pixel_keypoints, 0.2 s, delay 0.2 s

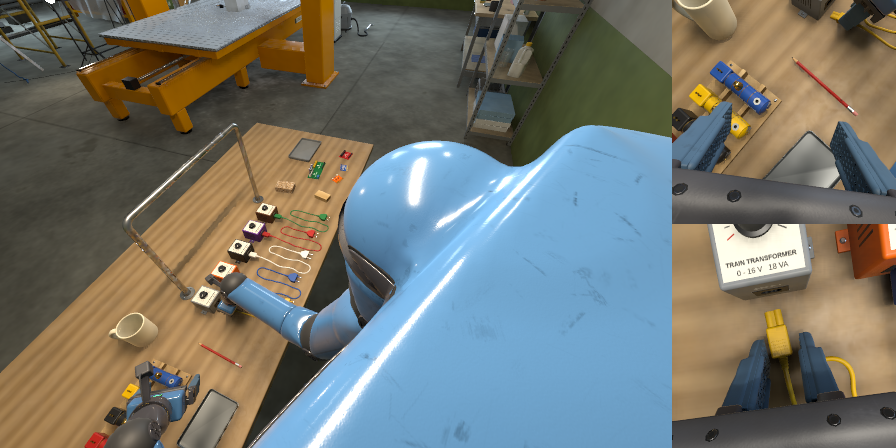R -363 290 937, -35 52 78, 32 -72 61, 30. L -391 388 646, -28 14 95, 96 -3 29, 94. Camera 928, 0 -65 -76

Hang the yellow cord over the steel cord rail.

R410602470401635463411605480 L319779499363733500309747500
